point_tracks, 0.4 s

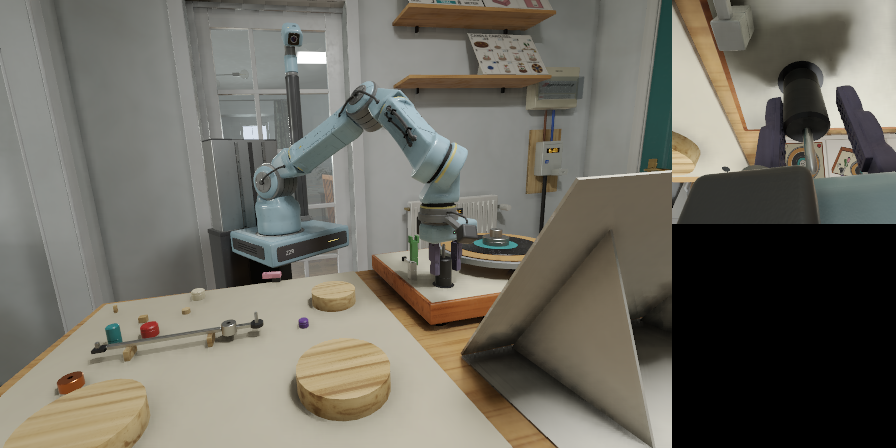R 191 82 580, 5 98 19, 92 -12 37, 39. Base. Camera 287, -5 -98 -19
0: (436.9, 203.4, 0.557)
1: (423.7, 269.4, 0.569)
2: (448.6, 264.0, 0.591)
base: (0.000, 0.000, 0.000)

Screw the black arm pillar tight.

0: (440.8, 204.0, 0.548)
1: (436.1, 273.4, 0.546)
2: (443.8, 263.6, 0.595)
